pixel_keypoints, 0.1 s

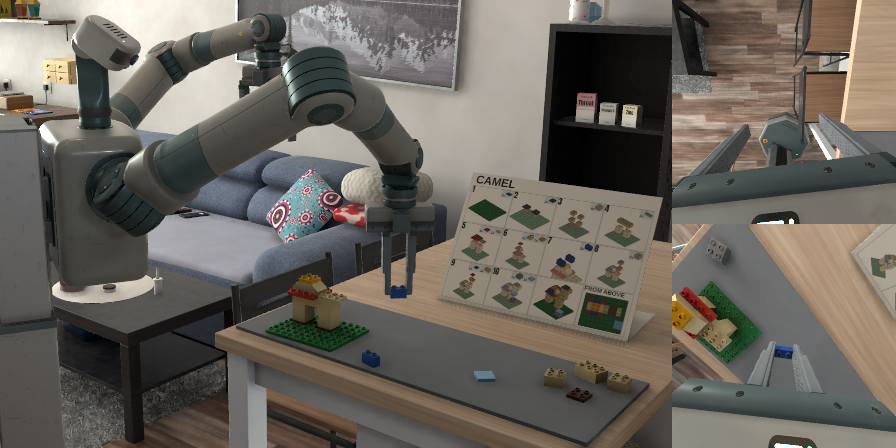R 121 124 1698, 0 97 25, 100 -1 6, 30. L -168 -225 2171, -1 97 25, 86 14 -49, 128. Base. Camera 1546, 1 -97 -26

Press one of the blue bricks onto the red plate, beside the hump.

R533489510522576513542578508 B500500500
